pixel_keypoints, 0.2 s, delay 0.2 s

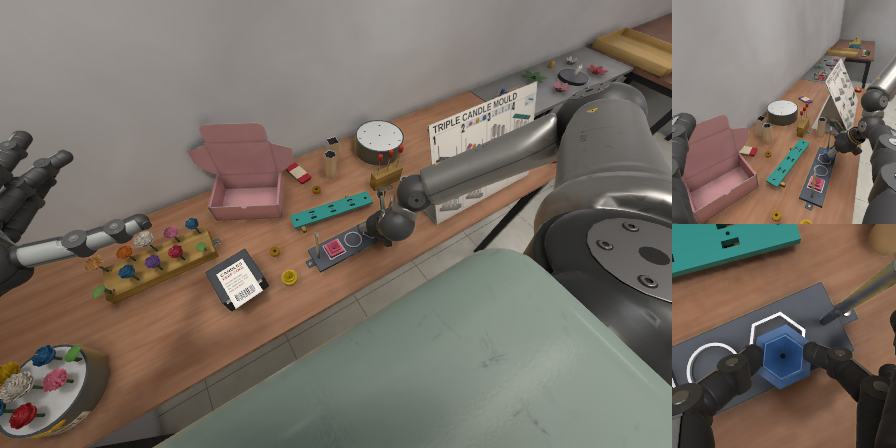R 120 3 818, -4 2 100, 98 -17 4, 27, tips 0 -24 145, 23 82 144, 0 21 146, -23 82 144. L -281 -38 315, 58 -63 51, 81 54 -25, 126, tips 0 76 145, 23 -101 130, 0 -74 147, -23 -101 130. Base. Head -30 56. Camera 1533, 0 -55 -83

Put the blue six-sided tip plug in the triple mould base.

R544500536530502531540499530t500513496i500500500m500480493r500500500 L133559500297500500223404500t500500500i500498498r500498498 B500500500
